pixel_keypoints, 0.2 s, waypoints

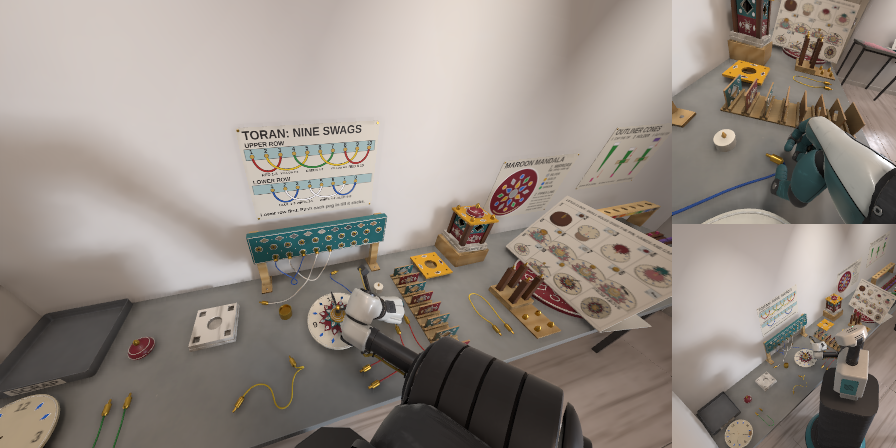R 166 289 761, -3 51 86, 100 -5 7, 11, tips 17 29 106, 17 66 108, 6 43 74, -10 40 66, -21 39 60. Base. Head -45 35. Camera 717, 0 -82 -58

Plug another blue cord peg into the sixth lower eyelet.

R557617516543628514555628514t500500500i500500500m500500500r500500500l500500500 B500500500
